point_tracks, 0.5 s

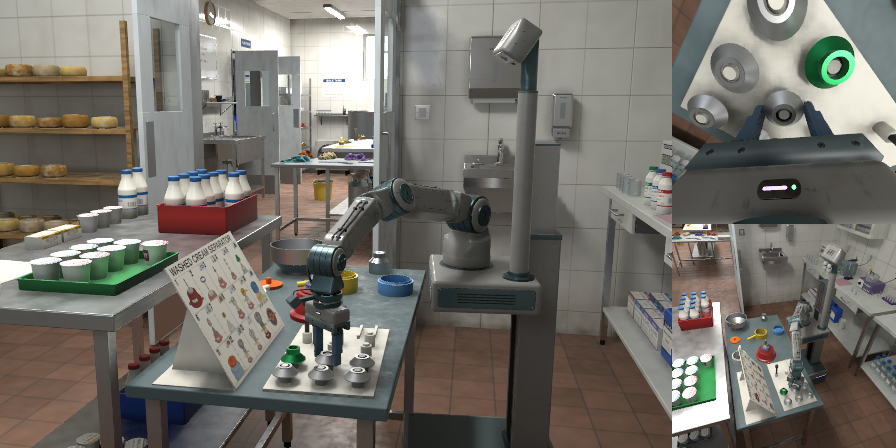R -19 301 1509, 0 98 18, -61 -14 78, 57. Base. Camera 609, 0 -98 -18
0: (326.1, 304.3, 1.487)
1: (336.8, 359.8, 1.478)
2: (316.6, 349.9, 1.539)
base: (0.000, 0.000, 0.000)

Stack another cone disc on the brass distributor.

0: (324.6, 259.8, 1.516)
1: (334.4, 313.8, 1.509)
2: (315.9, 306.4, 1.565)
